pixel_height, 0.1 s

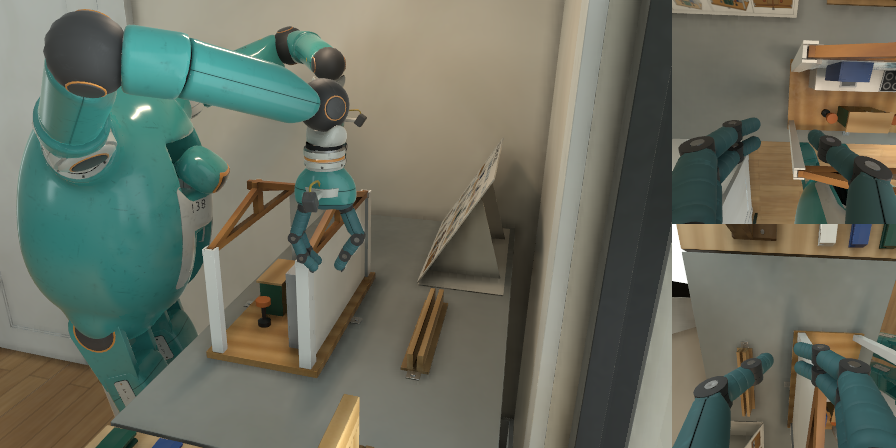R -18 359 795, 0 100 0, -98 0 22, 22, tips 0 -20 145, 12 19 146, -12 19 147. L -15 346 1269, 1 100 0, -33 0 -95, 52, tips 0 35 145, 12 -34 146, -12 -33 146. Base. Camera 584, 0 35 94, 100 1 0

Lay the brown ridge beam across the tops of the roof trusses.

R326259226500500500501t500500500i500500500m500500500 L331177216500500500500t500500500i500500500m500500500 B500500500
